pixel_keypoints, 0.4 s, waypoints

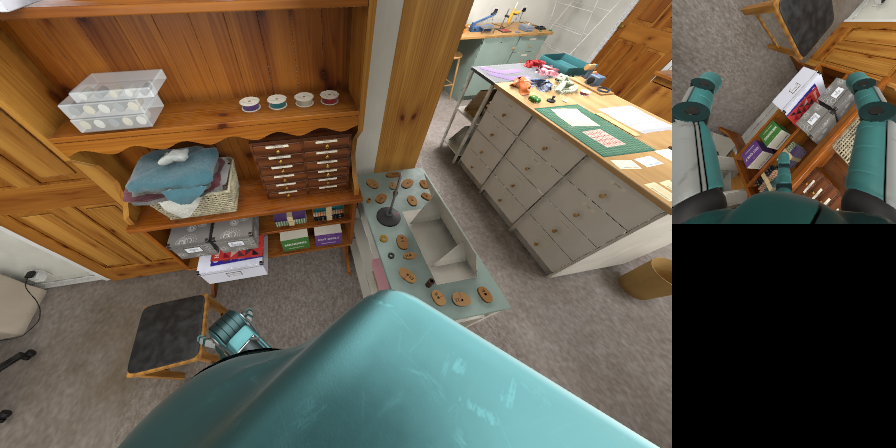R -325 351 699, -49 22 85, -41 -91 0, 148, tips 0 -84 153, 73 42 153, -73 42 153. Base. Head -54 53. Camera 1721, 0 -60 -80

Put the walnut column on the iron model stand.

R400681497407704498385631497i500500500 B541499459
